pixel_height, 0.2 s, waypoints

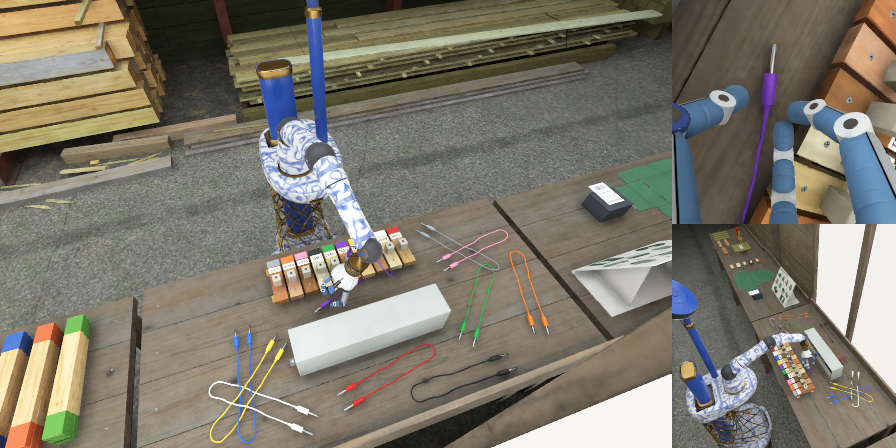R -51 1039 556, -51 86 -8, -34 -11 93, 26, tips 0 -40 146, 10 6 147, -10 5 147. Base. Camera 1092, -2 77 64, 100 3 0

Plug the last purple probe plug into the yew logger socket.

R328293051499500500498t500502500i498499500m502499500 B500500500
